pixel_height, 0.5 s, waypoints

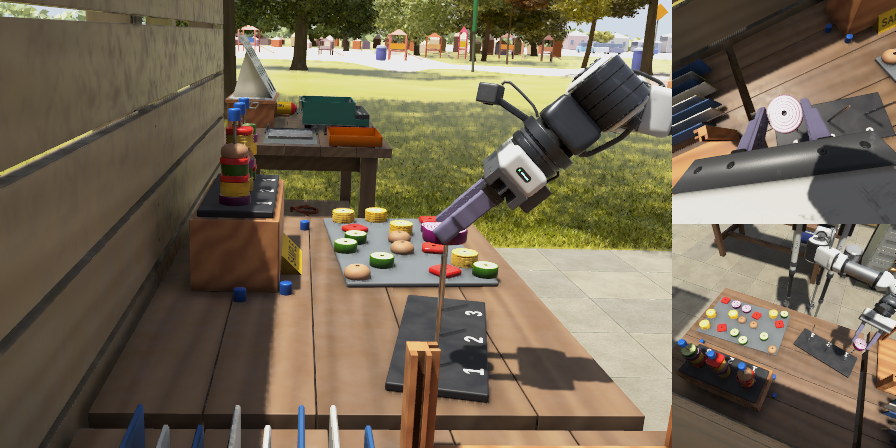R 137 209 789, -69 71 14, 19 -1 98, 46. Base. Camera 403, 1 26 97, 100 -3 0

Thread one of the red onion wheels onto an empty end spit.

R445249163500500500497 B500500500
